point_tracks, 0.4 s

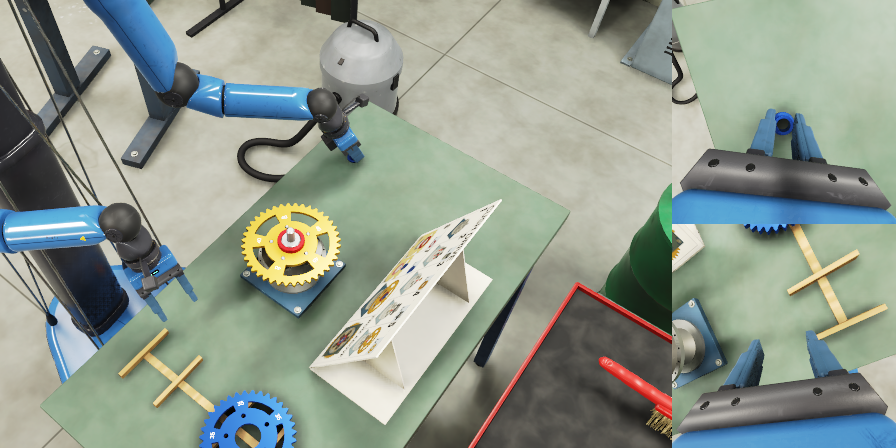R -326 163 1364, 32 74 59, -81 54 -24, 60. L 48 -183 1695, 37 38 85, 44 73 -52, 25. Base. Camera 2179, 1 -58 -82
0: (146.6, 261.4, 1.293)
1: (192.2, 291.8, 1.373)
2: (158.2, 314.3, 1.354)
10: (336.5, 127.1, 1.593)
11: (357.9, 156.8, 1.683)
12: (349.7, 144.7, 1.707)
base: (0.000, 0.000, 0.000)

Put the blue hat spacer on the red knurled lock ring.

0: (146.5, 261.4, 1.293)
1: (192.1, 291.8, 1.373)
2: (158.1, 314.3, 1.354)
10: (336.4, 124.6, 1.585)
11: (355.4, 151.2, 1.682)
12: (351.8, 145.9, 1.693)
